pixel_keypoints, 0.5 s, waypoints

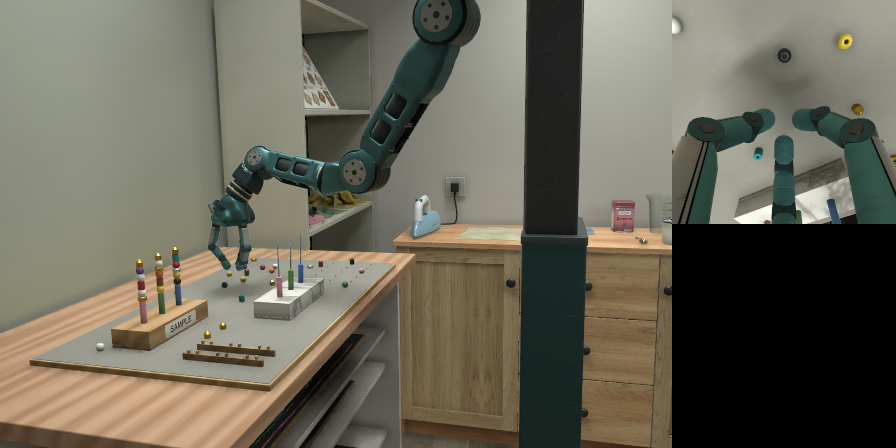R -235 91 1516, 2 99 16, 98 -5 18, 19, tips 0 -18 152, 15 9 152, -15 9 152. Base. Camera 405, -3 -99 -16

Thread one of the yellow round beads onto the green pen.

R403485561398556566415557555i500500500m500500500
